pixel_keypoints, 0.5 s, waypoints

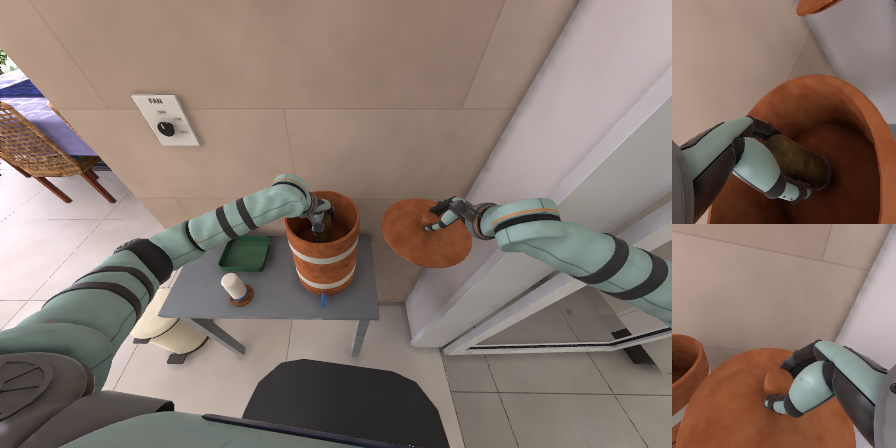R 216 -8 516, -51 35 78, 43 -68 59, 27, tips 12 19 105, 17 60 105, 2 57 105. L -38 3 648, -1 66 75, -54 63 -56, 58, tips 13 -4 105, 18 -75 106, 3 -74 105. Base. Head 7 47. Camera 758, -1 -66 -76

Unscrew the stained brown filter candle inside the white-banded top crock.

R646458495591500504594486488t503523493i500487497m501490496 L484452500474498537497500464t500500500i500500500m500501500 B500500500
